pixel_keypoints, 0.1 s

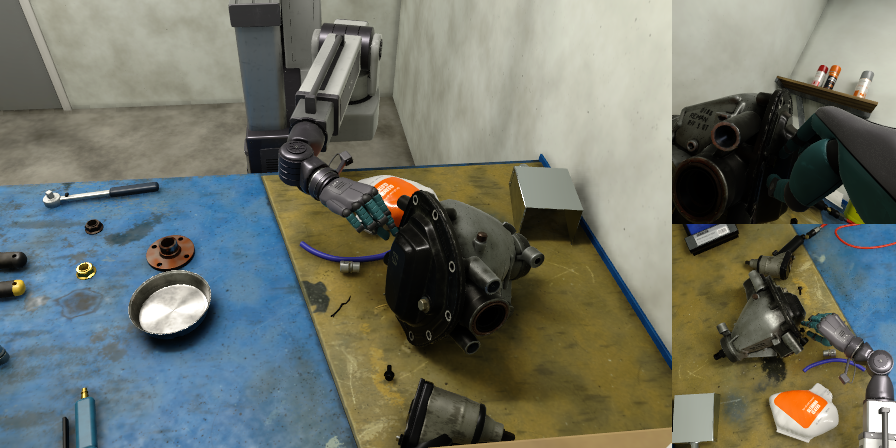R 94 14 927, 62 78 11, 34 -14 -93, 9, tips 15 28 122, 15 67 123, 6 36 87, -9 31 79, -18 32 70. Camera 1703, 0 -73 -69

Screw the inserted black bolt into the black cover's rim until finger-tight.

R507434478546509497553510496t500500500i500501500m500500500r500500499l500501501
